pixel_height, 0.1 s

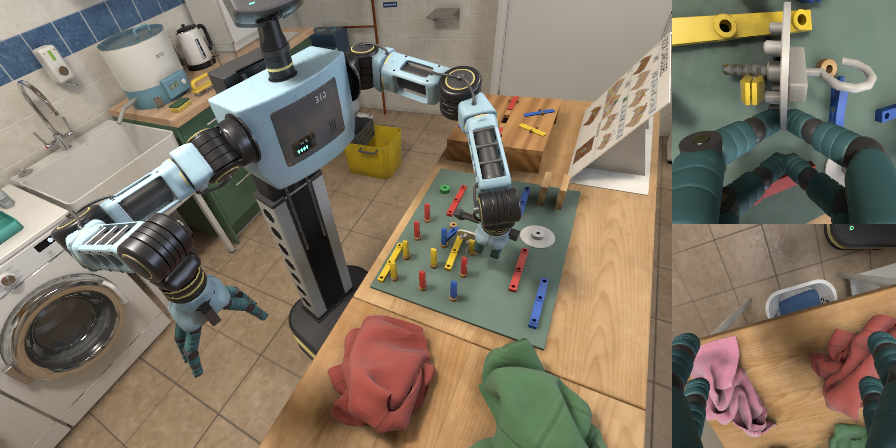R -293 518 322, 0 100 0, 73 0 69, 112, tips 19 -66 131, 19 66 131, -19 66 131, -19 -66 131. L 246 712 615, 14 91 39, 57 -40 72, 0, tips 19 6 130, 19 -7 130, -19 -4 130, -19 6 130. Base. Camera 776, -13 68 72, 98 19 0

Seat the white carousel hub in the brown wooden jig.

R224333257500500500500 L492239069500500500501t500473482i500539468m500538466r500462468
